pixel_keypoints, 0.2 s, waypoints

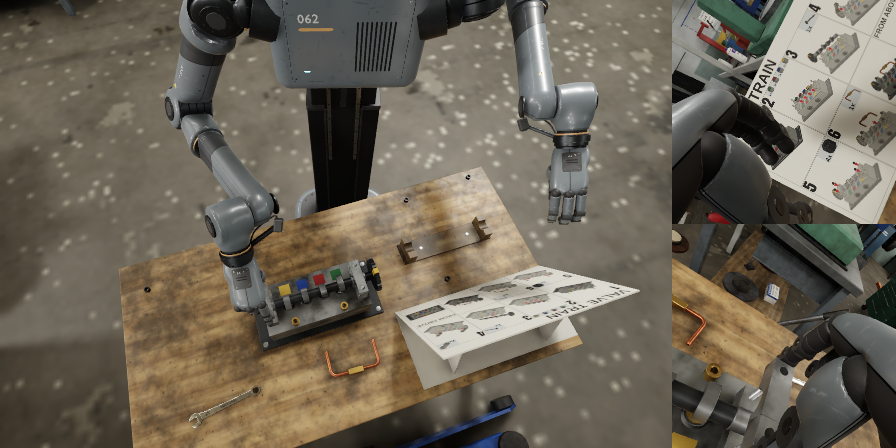R -161 169 854, 3 45 89, 16 88 -45, 54, tips 17 -2 125, 28 92 127, 6 45 64, -14 42 57. L 482 -38 864, 25 63 74, 20 -78 59, 46, tips 17 -16 123, 26 -78 124, 6 -78 125, -15 -78 121. Base. Camera 1819, 0 -43 -90

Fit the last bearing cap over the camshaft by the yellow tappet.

R414588507425595502427634511t501515502i499492501m500500500r500500500 L726413500714454502718492498t500500500i500500500m500500500r500500500 B500500500
